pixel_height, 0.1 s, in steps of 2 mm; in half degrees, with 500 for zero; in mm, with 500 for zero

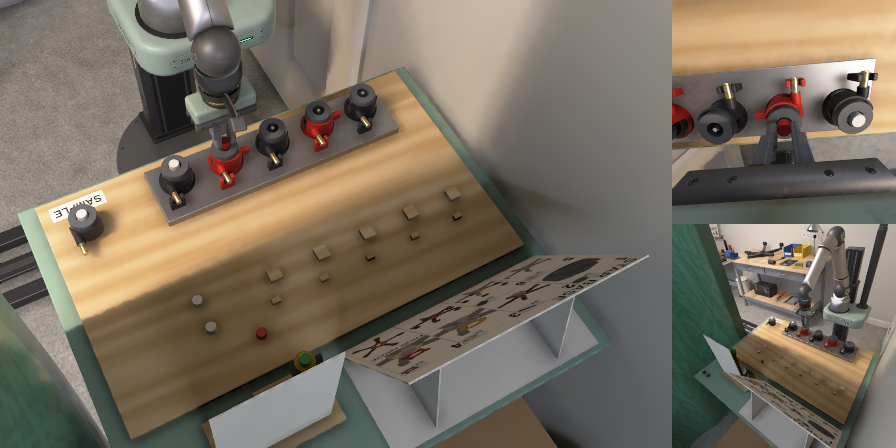R -120 1092 805, 0 100 0, -87 0 -49, 17. Camera 1988, 6 86 50, 100 -7 0

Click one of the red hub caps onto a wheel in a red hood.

R223138446500500500490
